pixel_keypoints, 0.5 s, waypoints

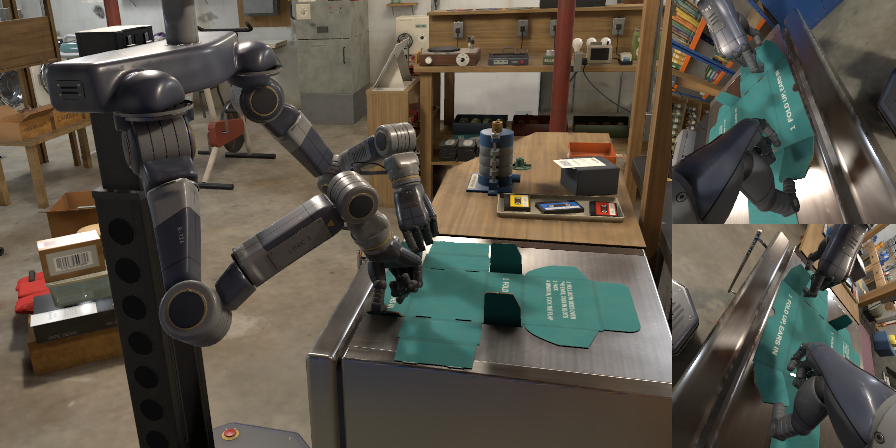R 99 149 1165, 12 99 8, 53 -13 84, 32, tips 15 14 108, 16 78 108, 6 44 74, -9 40 66, -21 39 60. L 167 56 1402, 26 81 53, -5 -53 84, 32, tips 15 -14 108, 16 -79 108, 6 -44 75, -9 -40 66, -21 -39 60. Base. Camera 1438, -5 -93 -36

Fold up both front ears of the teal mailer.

R542510495550613517562596511t503505496i500500500m500500500r500500500l500500499 L562454499574528482576541482t502495496i500500500m500500500r500500500l500500499 B500500500
